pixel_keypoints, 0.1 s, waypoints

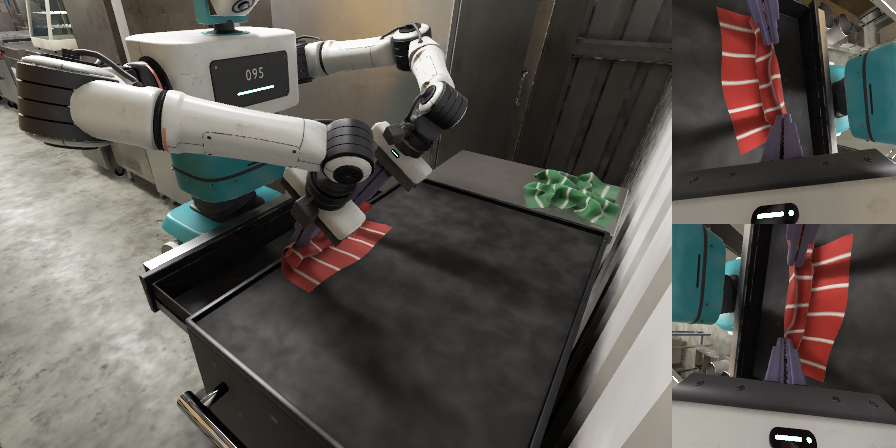R -61 25 662, -29 43 85, 65 74 -15, 2. L 32 -40 761, -56 60 57, -65 -74 14, 3. Base. Camera 1382, 0 -85 -53

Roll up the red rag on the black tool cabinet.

R480484516454510514460521518 L550419513503458513511475516 B500500500
